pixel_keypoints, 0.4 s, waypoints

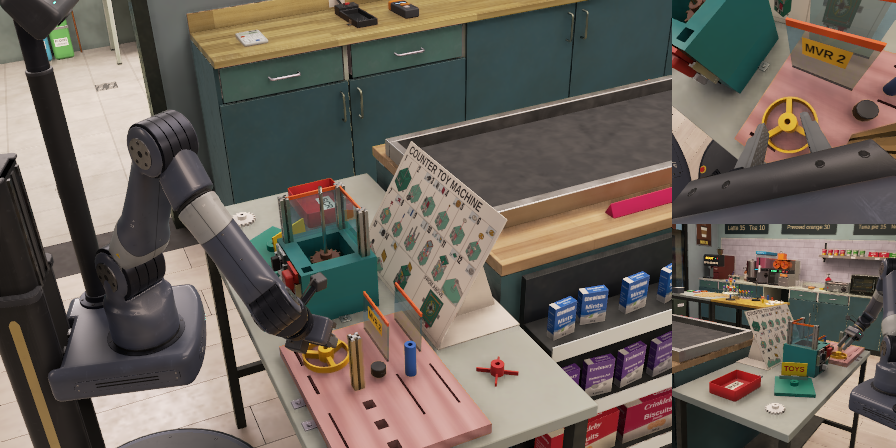R -32 221 1517, 31 35 88, 91 15 -38, 46. Base. Camera 1805, -7 -87 -50

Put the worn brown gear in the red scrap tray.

R452531546461557542487565544 B500500500
